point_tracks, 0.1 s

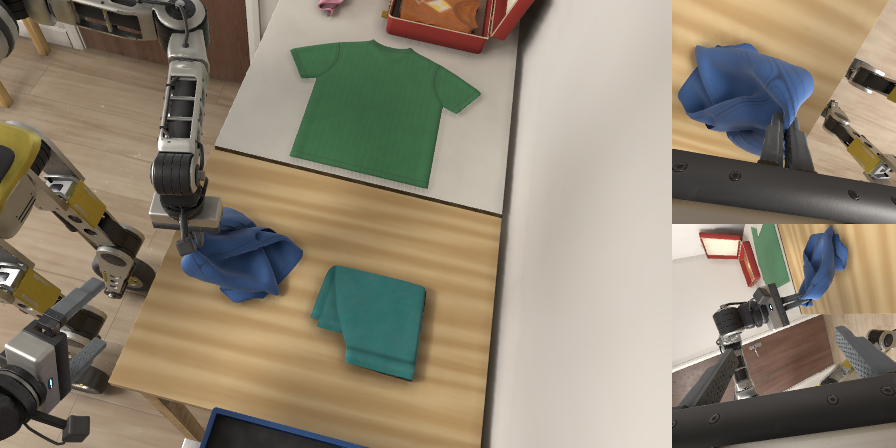R -330 129 741, 33 -50 80, -23 78 58, 110. L -259 29 998, -8 50 86, -99 -9 -4, 4. Base. Camera 1836, 8 -50 -86
0: (24.0, 382.2, 0.645)
1: (91.9, 283.5, 0.703)
2: (94.3, 348.2, 0.779)
10: (184.0, 204.3, 0.894)
11: (187.8, 238.1, 0.997)
12: (201.1, 239.3, 0.998)
base: (0.000, 0.000, 0.000)

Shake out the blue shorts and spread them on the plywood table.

0: (24.3, 382.1, 0.645)
1: (92.1, 283.5, 0.703)
2: (94.5, 348.1, 0.779)
10: (181.9, 193.8, 0.875)
11: (188.8, 229.6, 0.979)
12: (199.9, 230.7, 0.979)
